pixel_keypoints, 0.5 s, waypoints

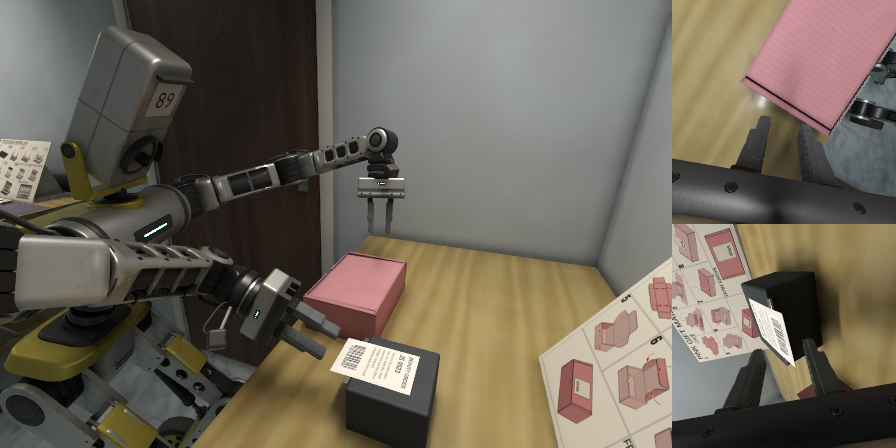R -18 178 508, 86 51 -4, -43 77 48, 41. L 107 9 822, -2 100 8, -100 -3 8, 30. Base. Camera 436, -1 -94 -34

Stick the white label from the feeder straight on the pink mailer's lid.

R435616491512659491494694492 L544431500532504500552505500 B500500500
